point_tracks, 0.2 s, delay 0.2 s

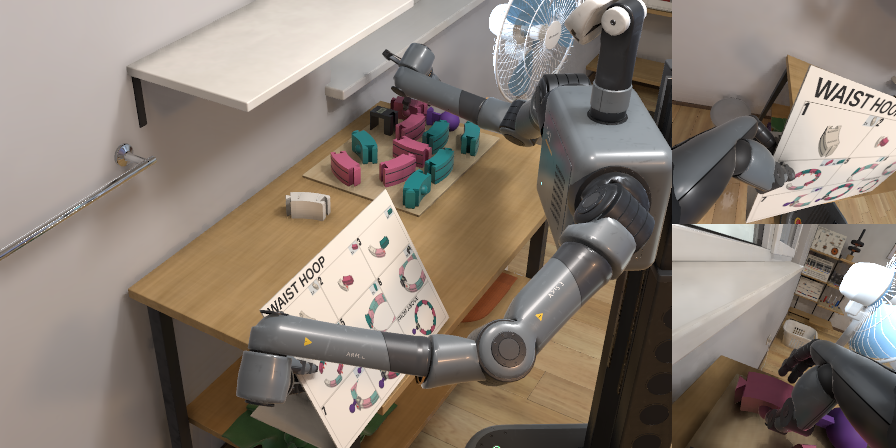R 215 -340 2496, -23 68 70, 62 -45 64, 50, tips 17 13 124, 27 80 125, 6 80 125, -16 80 121. L -50 242 1513, 68 9 73, 73 -18 -66, 0, tips 17 -39 124, 24 -52 125, 6 -53 124, -13 -53 121. Camera 1205, -2 -82 -57
0: (425.8, 64.8, 2.412)
1: (405.5, 104.4, 2.474)
2: (420.1, 95.0, 2.519)
3: (0.017, 0.013, 0.124)
4: (0.027, 0.080, 0.125)
5: (0.006, 0.080, 0.125)
6: (-0.016, 0.080, 0.121)
10: (251.4, 370.4, 1.425)
11: (309.2, 367.7, 1.506)
12: (300.7, 368.6, 1.520)
13: (0.017, -0.039, 0.124)
14: (0.024, -0.052, 0.125)
15: (0.006, -0.053, 0.124)
16: (-0.013, -0.053, 0.121)

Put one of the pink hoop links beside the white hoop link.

0: (425.6, 68.9, 2.419)
1: (405.3, 108.2, 2.480)
2: (419.9, 98.8, 2.525)
10: (251.4, 370.2, 1.425)
11: (309.3, 367.5, 1.506)
12: (300.8, 368.4, 1.519)
13: (0.025, -0.074, 0.106)
14: (0.022, -0.032, 0.116)
15: (0.006, -0.047, 0.121)
16: (-0.013, -0.047, 0.118)
